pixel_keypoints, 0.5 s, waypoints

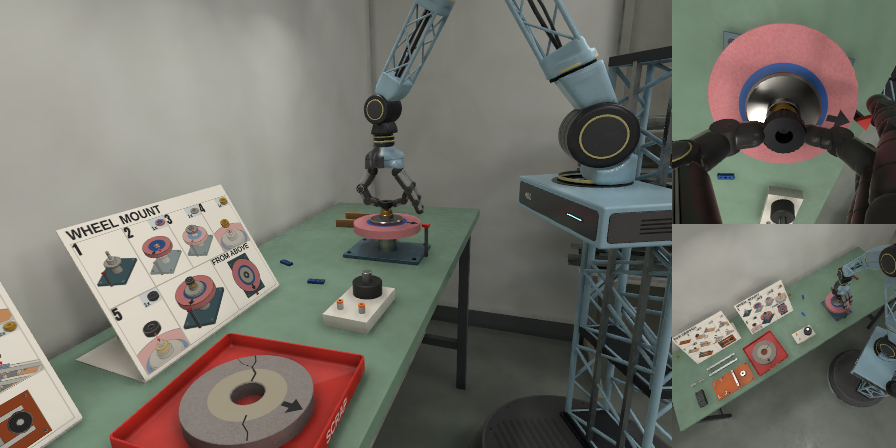R 150 -55 1232, 7 96 27, 96 2 -30, 36, tips 0 -31 157, 30 95 176, 0 28 160, -30 100 175. Camera 439, -6 -96 -27

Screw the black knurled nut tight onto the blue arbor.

R548412500544471502555472497t500516493i500500500m500474488r500500500
